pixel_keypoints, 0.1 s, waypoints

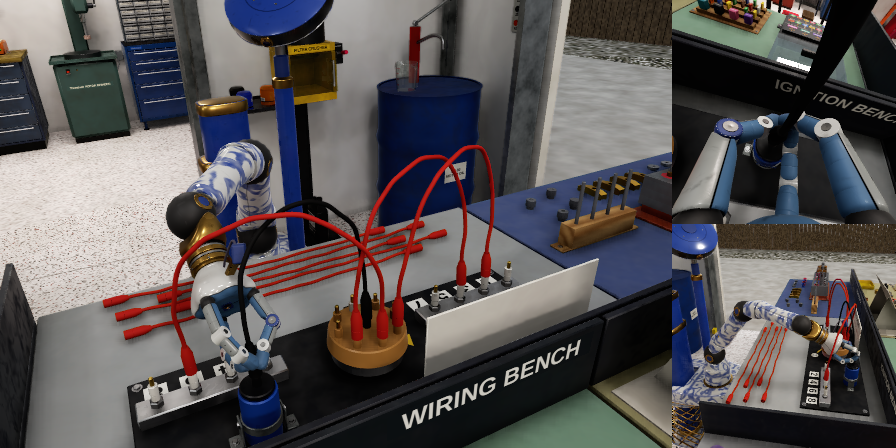R -110 182 647, 44 77 -46, -90 40 -18, 2, tips 0 -12 144, 6 -4 141, 3 7 137. Base. Camera 592, -4 -89 -45

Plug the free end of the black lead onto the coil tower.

R382590503418701501406709502t500494503i506511506m487498509 B500500500
